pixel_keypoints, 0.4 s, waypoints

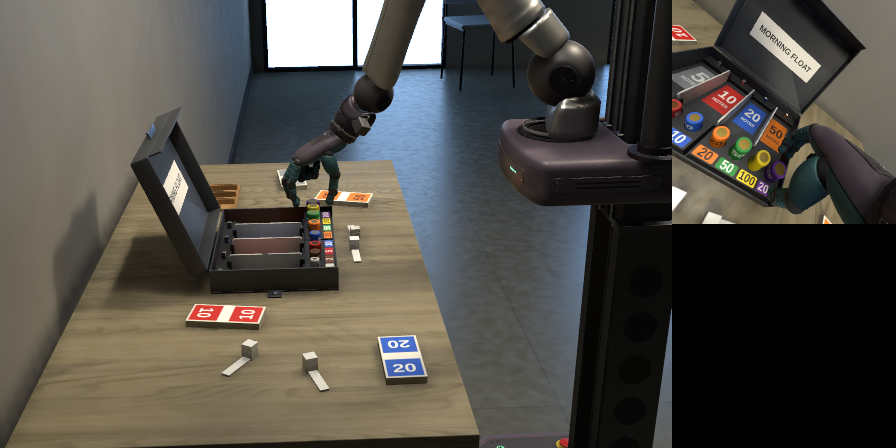R -45 -50 1751, -2 93 37, -100 0 -4, 49, tips 15 15 124, 24 80 126, 6 79 126, -10 40 62, -22 40 56. Base. Camera 671, -1 -93 -37

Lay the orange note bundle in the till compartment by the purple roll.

R493344520513437508474425533t500488500i500511500m500511500r500500503l500500502 B500501500
